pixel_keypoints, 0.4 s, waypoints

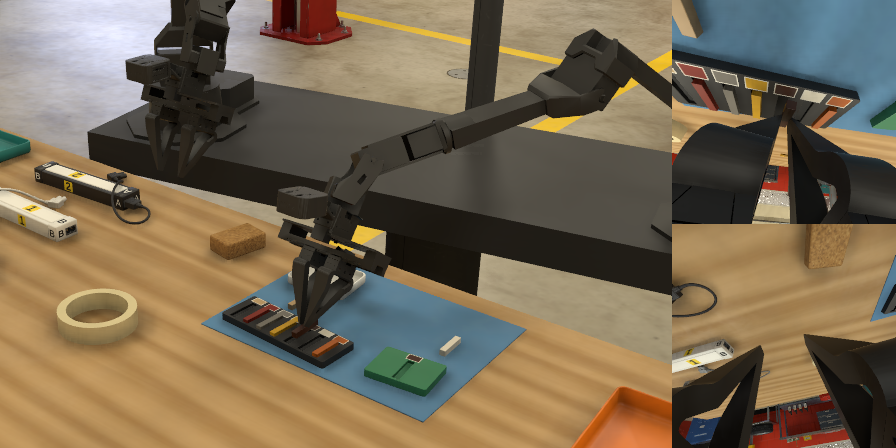R -233 -83 1415, -27 96 8, 78 27 -56, 40. L -37 112 1220, -38 92 -9, 75 25 -61, 7. Camera 657, 3 -90 -43

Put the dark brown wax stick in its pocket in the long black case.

R357290499322405499349419501 L502507502472646503459638500
